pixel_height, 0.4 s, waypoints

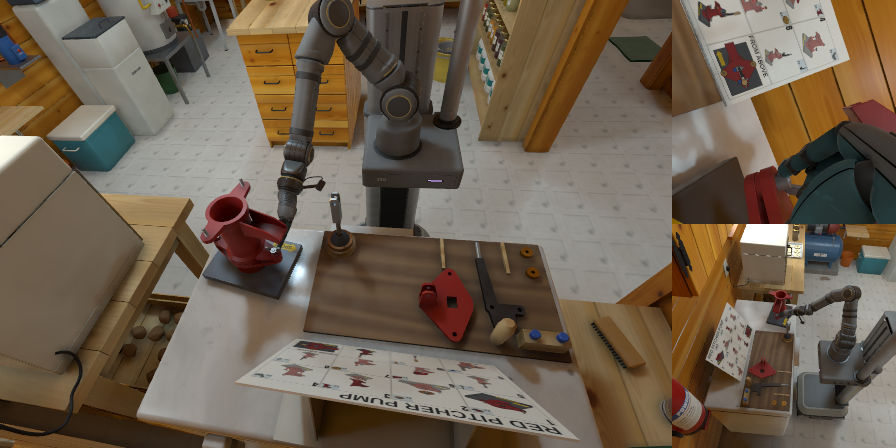R -192 627 475, -37 86 -36, 4 -37 -93, 47, tips 13 -4 105, 13 74 108, 5 36 63. Base. Camera 722, -7 78 63, 100 9 0

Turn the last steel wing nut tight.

R281239093501499500513t500500500i503525490m500500500 B500500500
